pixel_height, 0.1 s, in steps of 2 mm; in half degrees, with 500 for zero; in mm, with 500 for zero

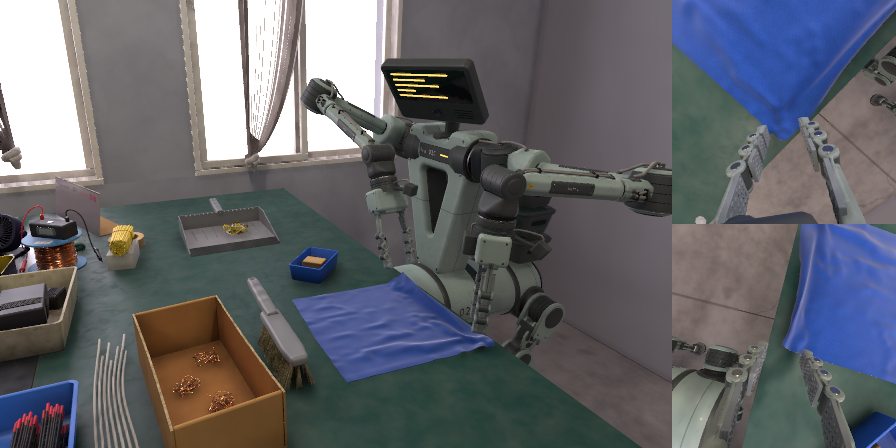R 144 430 1019, 19 91 -38, -90 0 -44, 46. L 257 433 763, -7 100 -2, 21 3 98, 43. Camera 1244, 0 32 95, 100 0 0

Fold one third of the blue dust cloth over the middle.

R392251416500501500497 L474306415499508498500
